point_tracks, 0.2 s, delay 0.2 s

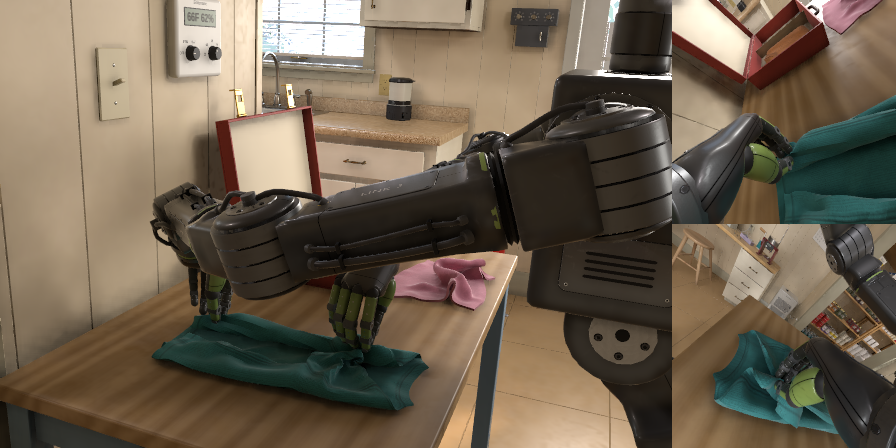R 44 172 946, -14 99 7, -45 -1 -90, 2, tips 15 40 123, 21 57 125, 4 58 125, -12 57 121, -28 59 109. L -191 144 1034, -5 96 27, -15 26 -96, 3, tips 15 -40 123, 21 -57 125, 4 -58 125, -13 -57 121, -27 -58 109. Base. Camera 461, 4 -96 -27
0: (377.2, 259.7, 0.938)
1: (368.1, 338.4, 0.956)
2: (362.0, 340.8, 0.936)
3: (0.015, 0.040, 0.123)
4: (0.021, 0.057, 0.125)
5: (0.004, 0.058, 0.125)
6: (-0.012, 0.057, 0.121)
7: (-0.028, 0.059, 0.109)
10: (216.2, 241.3, 1.002)
11: (214.1, 315.0, 1.024)
12: (218.7, 309.6, 1.045)
13: (0.015, -0.040, 0.123)
14: (0.021, -0.057, 0.125)
15: (0.004, -0.058, 0.125)
16: (-0.013, -0.057, 0.121)
17: (-0.027, -0.058, 0.109)
base: (0.000, 0.000, 0.000)

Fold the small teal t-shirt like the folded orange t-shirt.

0: (377.2, 258.6, 0.937)
1: (371.2, 336.0, 0.965)
2: (359.5, 340.9, 0.927)
3: (0.015, 0.028, 0.125)
4: (0.021, 0.066, 0.126)
5: (0.004, 0.067, 0.125)
6: (-0.012, 0.066, 0.121)
7: (-0.028, 0.069, 0.109)
10: (215.8, 241.8, 1.001)
11: (211.8, 318.0, 1.013)
12: (220.1, 307.9, 1.053)
13: (0.015, -0.028, 0.124)
14: (0.021, -0.065, 0.126)
15: (0.004, -0.065, 0.125)
16: (-0.013, -0.065, 0.121)
17: (-0.028, -0.068, 0.109)
